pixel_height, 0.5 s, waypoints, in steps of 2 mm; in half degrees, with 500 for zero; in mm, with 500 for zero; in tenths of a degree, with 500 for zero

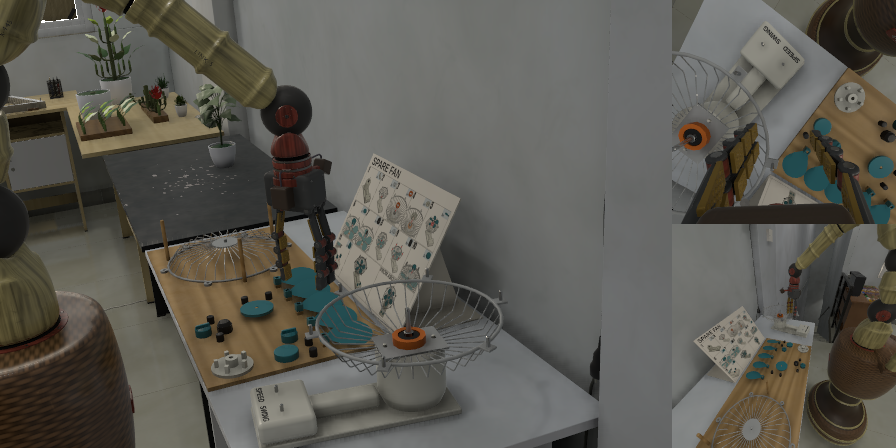R -98 524 1249, 1 100 0, -85 1 53, 69. Base. Camera 1476, -3 33 94, 100 8 0

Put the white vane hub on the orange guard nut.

R231304436500442501502 B500500500
